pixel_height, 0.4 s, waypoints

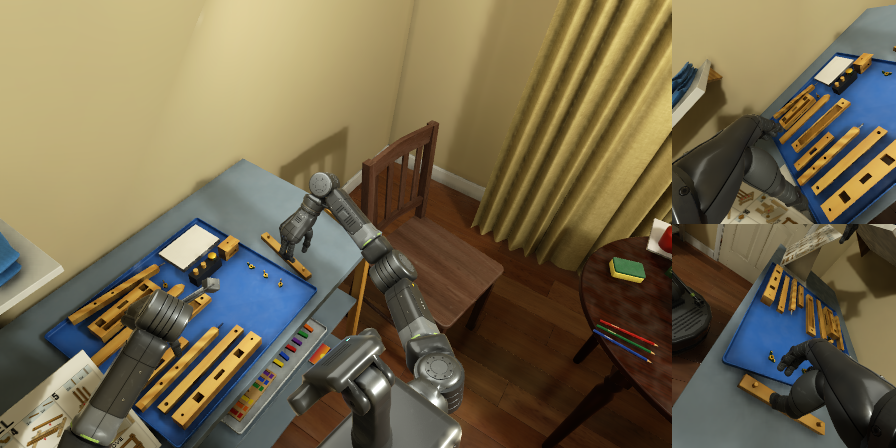R -36 1055 899, -1 100 0, -73 -1 -69, 34, tips 15 22 125, 23 71 125, 6 71 125, -10 40 66, -22 40 59. L -296 882 522, 0 100 0, 71 0 -70, 96, tips 15 12 123, 21 -106 124, 4 -106 125, -13 -107 122, -28 -104 102. Base. Camera 1137, 5 72 70, 100 -7 0

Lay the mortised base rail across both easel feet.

R297252080500500500501t500500500i500501500m501500500l500500500 L162330255500500500500 B495515499
